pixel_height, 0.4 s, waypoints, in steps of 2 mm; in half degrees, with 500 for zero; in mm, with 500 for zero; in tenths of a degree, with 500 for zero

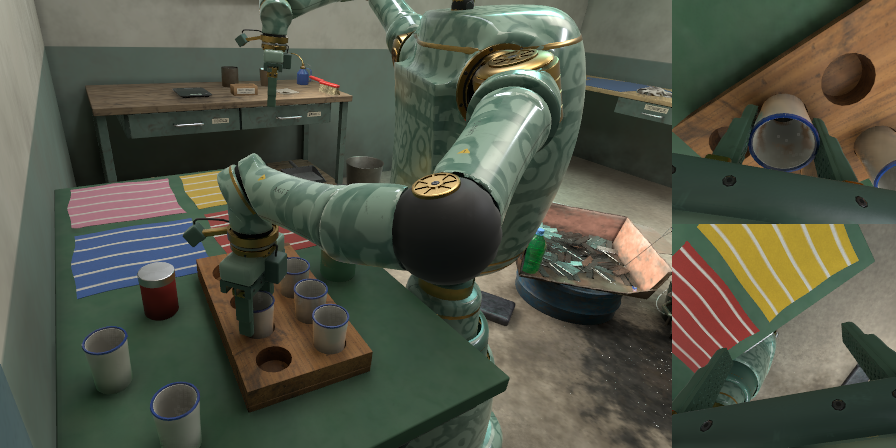R -157 235 1183, -5 100 -1, -11 0 99, 110. L -96 432 530, 1 100 1, 31 -1 95, 52. Base. Camera 1297, 3 45 89, 100 -6 0

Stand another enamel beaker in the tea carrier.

R271096531 L255314432500500500520 B500500500
